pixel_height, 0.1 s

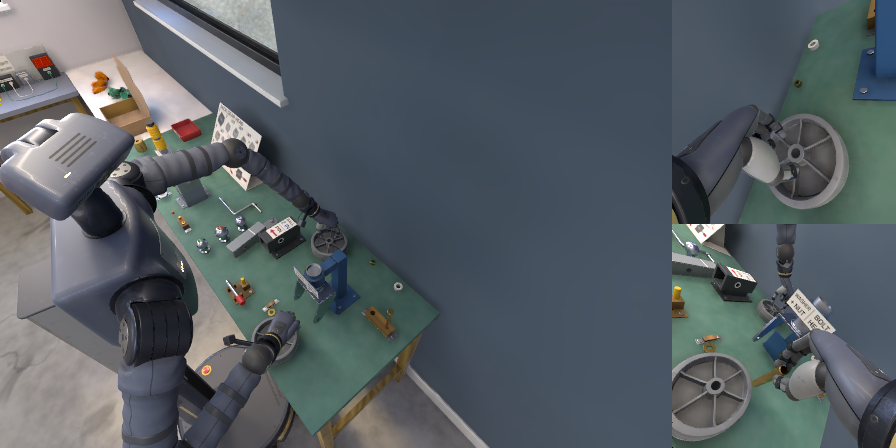R -173 994 434, 9 96 26, 33 -28 90, 8, tips 15 36 124, 24 59 125, 6 58 125, -10 42 56, -22 42 51. L -50 1093 880, 0 100 0, -100 0 9, 28, tips 15 -17 125, 15 -76 126, 6 -44 74, -10 -40 66, -22 -39 59. Base. Camera 1178, -1 76 65, 100 2 0

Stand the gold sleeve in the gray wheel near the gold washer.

R271327182503493499492t501519493i498489496m500491496r500500501l501499501 L328235085500500500501t500500500i500500500m500500500r500500500l500500500 B500500500
